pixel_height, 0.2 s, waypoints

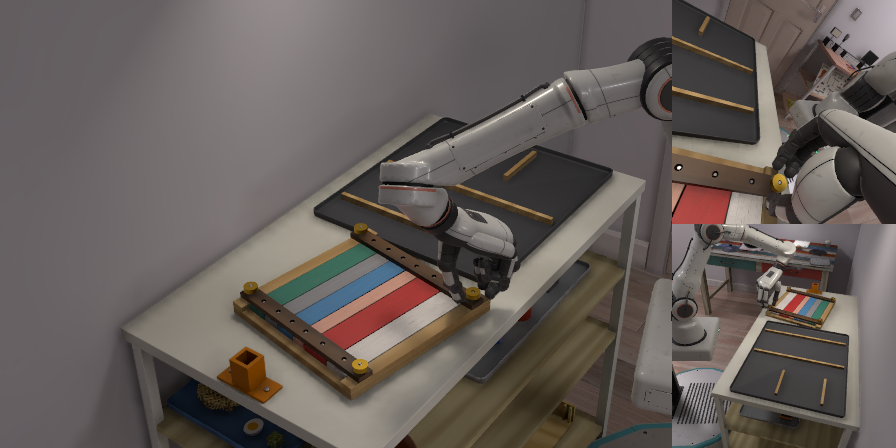R 192 1070 1393, 0 100 0, 93 0 37, 33, tips 21 39 177, 34 93 178, 8 93 178, -14 57 87, -31 56 80. Base. Camera 1132, -2 55 83, 100 4 0

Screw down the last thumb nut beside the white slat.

R472285067501497499501t500500500i500500500m500500500r500500503l501500502 B500500500
